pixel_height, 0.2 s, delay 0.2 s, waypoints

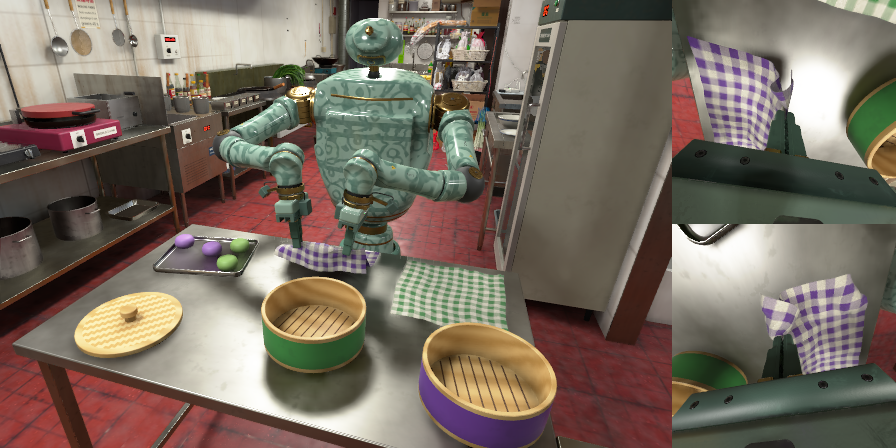R -92 475 917, 11 99 -11, 29 8 95, 2. L 35 475 883, -15 99 -3, -28 -7 -96, 2. Base. Camera 554, 1 42 91, 100 -1 0

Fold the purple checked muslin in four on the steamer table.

R296244075467500510503 L346251075468500509498 B500500500
